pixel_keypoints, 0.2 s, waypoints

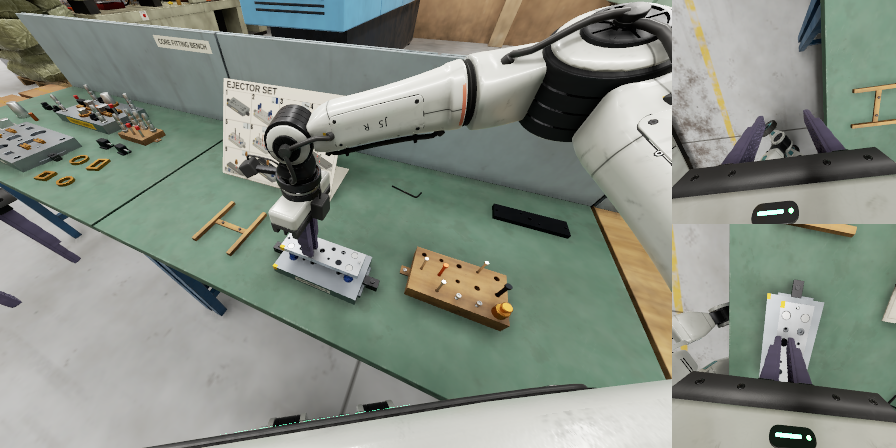R -57 51 493, 0 65 76, 40 -70 60, 11. L -474 83 358, 0 66 75, 39 -69 60, 72. Base. Head -7 49. Camera 495, 0 -66 -75

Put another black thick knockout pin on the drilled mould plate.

R467478507469547497479523515 L122503501 B500500500
